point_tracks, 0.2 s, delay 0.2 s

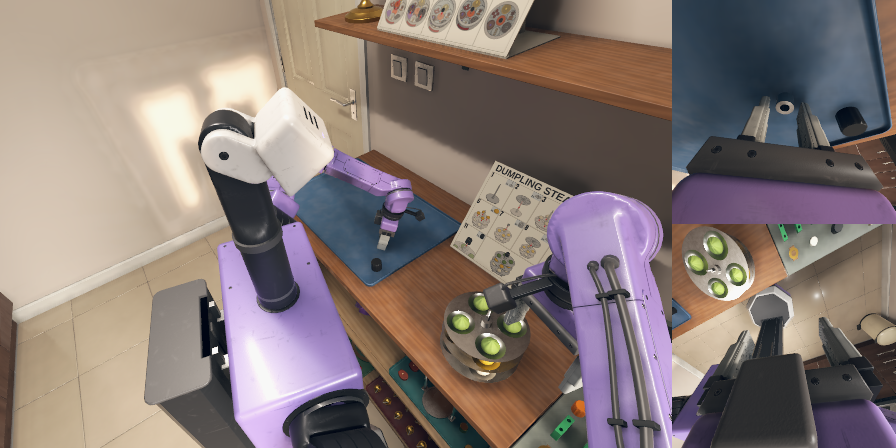R 278 165 478, 10 75 66, 32 60 -73, 94. L 156 56 1182, -13 71 69, -23 66 -72, 40. Base. Camera 863, -10 -75 -66
0: (570.7, 290.1, 0.399)
1: (512.0, 312.1, 0.520)
2: (575.1, 385.0, 0.436)
10: (390.5, 213.8, 1.099)
11: (380.6, 246.2, 1.161)
12: (383.0, 233.8, 1.204)
base: (0.000, 0.000, 0.000)

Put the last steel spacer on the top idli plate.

0: (571.2, 290.5, 0.399)
1: (512.3, 312.4, 0.519)
2: (575.4, 385.4, 0.436)
10: (390.6, 215.6, 1.104)
11: (381.5, 243.5, 1.180)
12: (382.3, 239.4, 1.194)
